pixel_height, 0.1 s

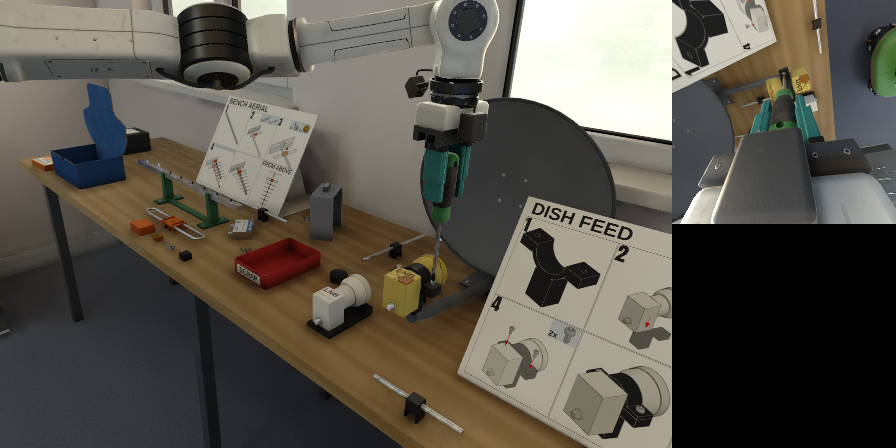R 159 230 669, 0 100 0, -79 0 -61, 33. Base. Camera 526, 1 39 92, 100 -2 0

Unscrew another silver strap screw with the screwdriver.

R442190293500440500467 B500500500
